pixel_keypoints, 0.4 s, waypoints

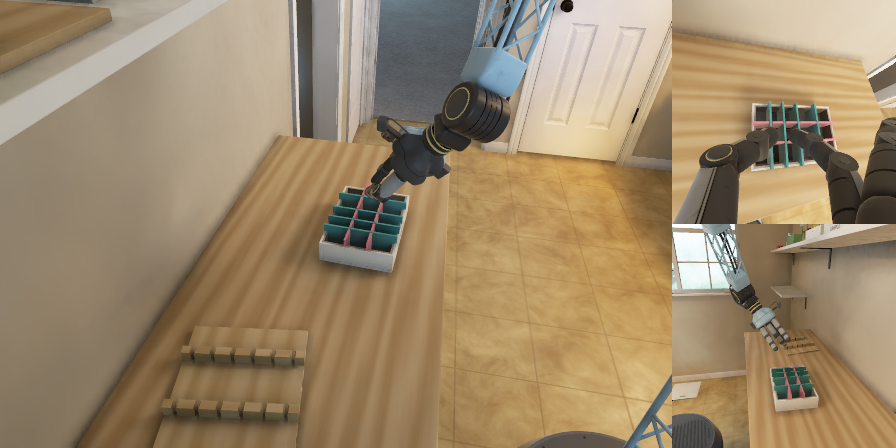R 84 -83 1043, -52 35 78, 35 -74 58, 12, tips 0 -19 176, 30 123 159, 0 17 178, -30 125 157. Base. Camera 757, 2 -80 -60

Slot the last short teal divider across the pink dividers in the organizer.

R583392487539433489544420486t500500500i500502498m500500500r500500499 B500500500
